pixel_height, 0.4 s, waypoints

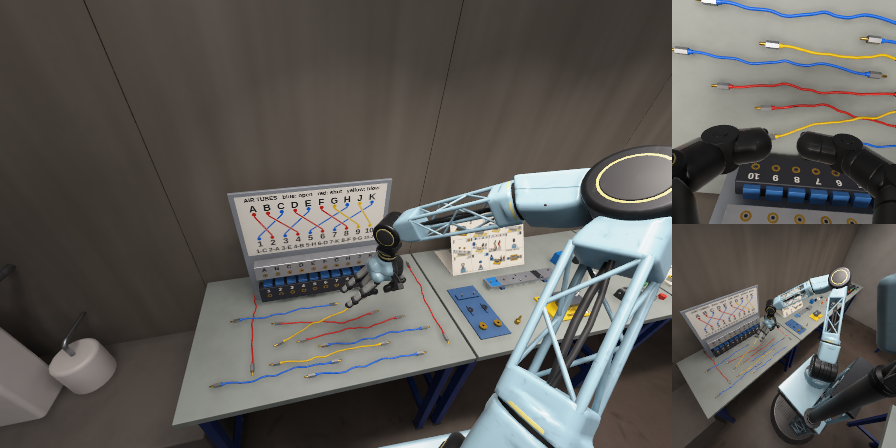R 154 722 607, -1 100 5, -97 0 -25, 19, tips 0 -22 157, 30 123 158, 0 20 160, -30 123 158. Base. Head -9 36. Camera 1003, 0 58 81, 100 0 0

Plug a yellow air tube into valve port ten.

R341278338516498506501t500499500i500502498m500500500r500502498 B500500500 E499500
